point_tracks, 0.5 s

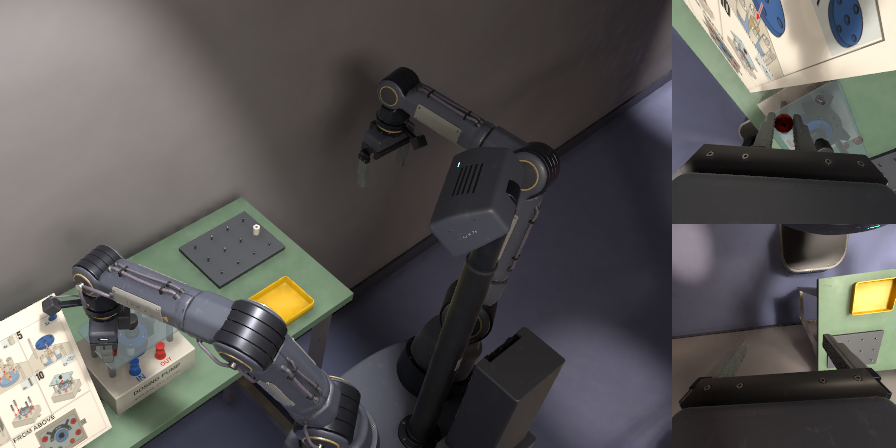R 100 -118 1868, -12 70 70, -73 42 -54, 110. L -426 234 1586, -12 70 71, -15 -72 68, 25. Base. Camera 1479, 12 -70 -71
0: (389.4, 126.9, 1.784)
1: (400.7, 158.3, 1.903)
2: (359.1, 180.8, 1.833)
10: (102.5, 308.1, 1.502)
11: (107.5, 338.7, 1.601)
12: (106.7, 358.2, 1.571)
base: (0.000, 0.000, 0.000)

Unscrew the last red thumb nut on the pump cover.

0: (389.5, 127.0, 1.784)
1: (400.9, 158.3, 1.903)
2: (359.3, 180.9, 1.833)
10: (102.9, 308.3, 1.501)
11: (102.4, 346.9, 1.587)
12: (112.6, 350.0, 1.585)
base: (0.000, 0.000, 0.001)
